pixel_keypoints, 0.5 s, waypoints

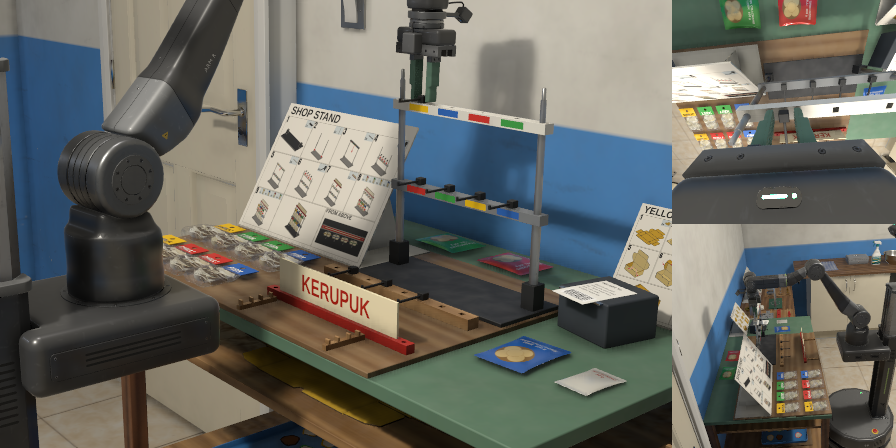R 162 -239 1913, -2 97 25, 63 21 -75, 28. Base. Camera 617, 1 -97 -26

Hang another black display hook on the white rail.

R576184486564282486582286486 B500500500
